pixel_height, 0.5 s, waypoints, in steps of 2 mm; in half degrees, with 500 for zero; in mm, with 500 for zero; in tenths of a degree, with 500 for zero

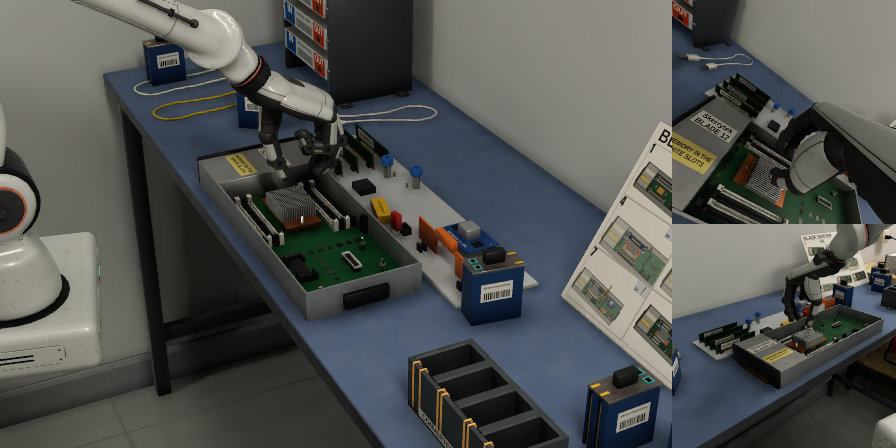R -76 829 1653, 2 100 2, 91 -2 42, 35, tips 21 38 177, 34 95 179, 9 93 178, -14 57 94, -30 55 84. Base. Camera 1805, -1 49 87, 100 2 0

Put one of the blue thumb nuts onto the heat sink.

R349143490500500500481t502514497i498491498m500494498r500500495l501501496 B501500500
